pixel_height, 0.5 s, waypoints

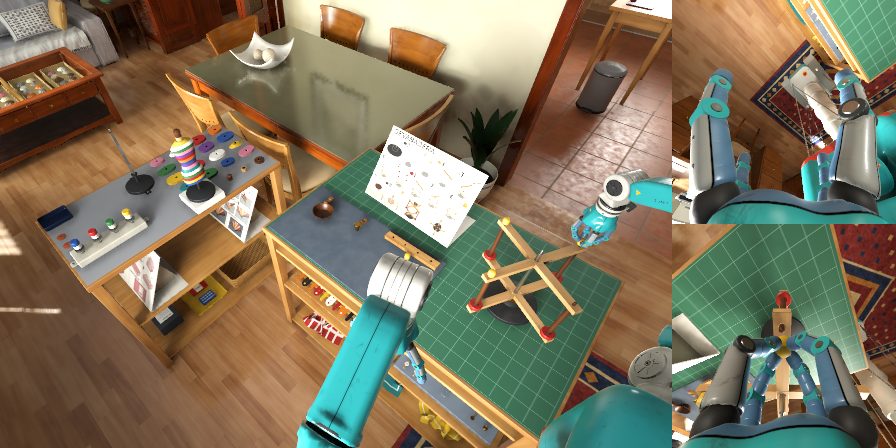R 688 853 665, 0 100 1, -45 1 -89, 12, tips 0 -13 122, 13 0 122, 0 12 123, -12 0 123. L 74 641 263, 0 100 0, 67 0 74, 126, tips 0 73 123, 73 0 123, 0 -73 123, -73 0 123. Base. Camera 1133, -2 76 65, 100 2 0

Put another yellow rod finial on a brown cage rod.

R585238274500500500489t500520487i472500480m500471477r530500477 L386348492501500501500r500500500 B499500500
